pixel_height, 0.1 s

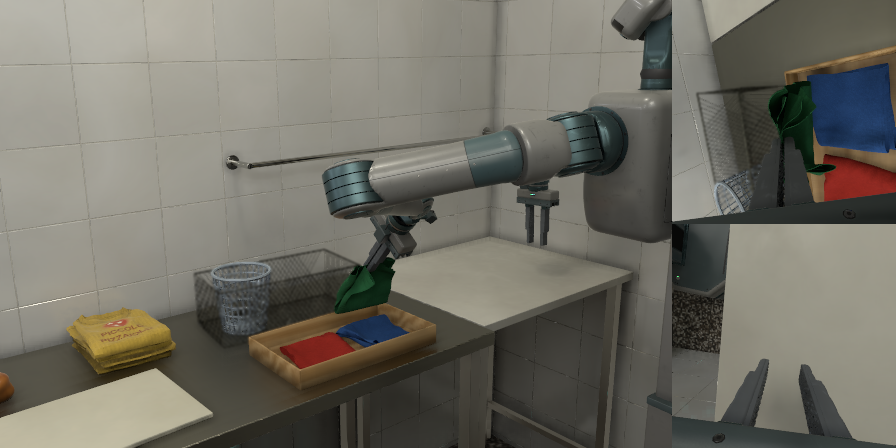R 632 567 2045, 2 100 -3, -59 4 81, 40. L 77 510 1634, -38 77 52, 45 64 -62, 3. Base. Camera 710, -1 24 97, 100 2 0

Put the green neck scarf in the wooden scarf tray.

R536239143 L369269185500500500497 B500500500
